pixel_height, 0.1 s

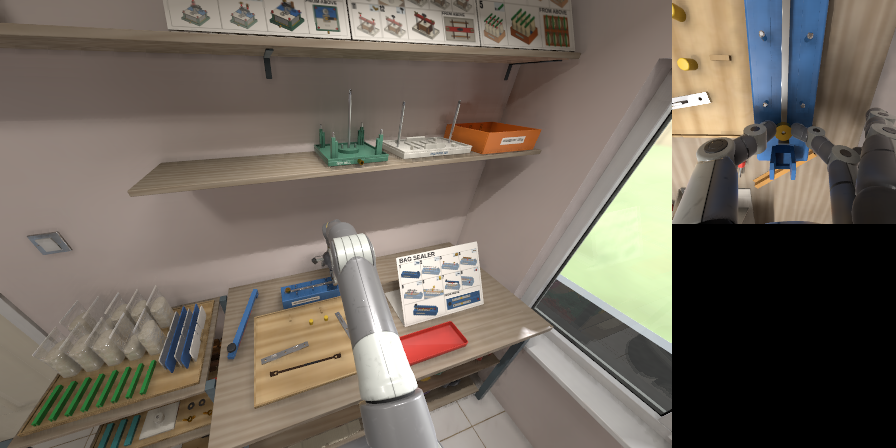R -9 799 780, -1 100 1, -26 -1 97, 17, tips 0 -22 175, 30 111 168, 0 18 176, -30 109 169. Base. Camera 886, 0 53 85, 100 0 0

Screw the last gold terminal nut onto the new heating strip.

R333278086499551500485t500514495i500494503m500478491r500494504 B500500500
